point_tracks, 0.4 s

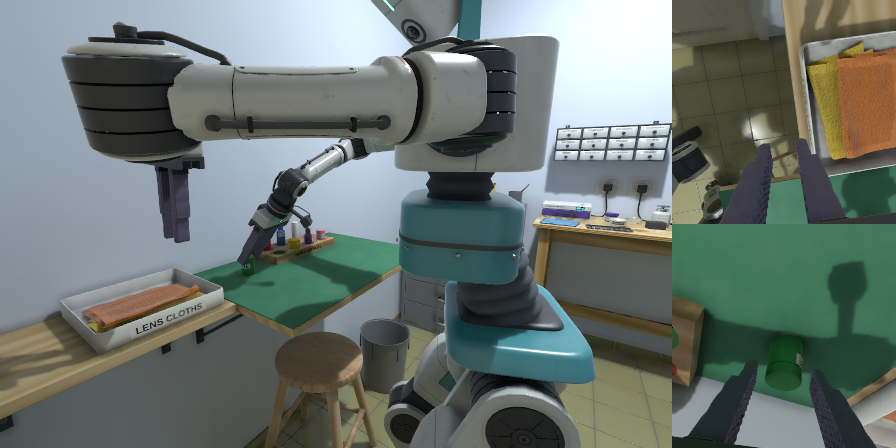R -247 92 913, -53 76 38, -36 20 -91, 55. L -285 16 568, -5 97 25, -80 -19 57, 25. Base. Camera 336, -1 -98 -21
0: (267.6, 223.3, 0.867)
1: (256.6, 251.4, 0.947)
2: (240.6, 259.1, 0.879)
10: (170.1, 163.8, 0.537)
11: (169.2, 229.4, 0.581)
12: (182.2, 234.6, 0.555)
base: (0.000, 0.000, 0.000)

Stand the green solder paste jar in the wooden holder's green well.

0: (264.7, 228.9, 0.876)
1: (253.9, 256.3, 0.955)
2: (237.9, 264.2, 0.887)
10: (170.1, 164.0, 0.537)
11: (169.3, 229.6, 0.581)
12: (182.2, 234.8, 0.555)
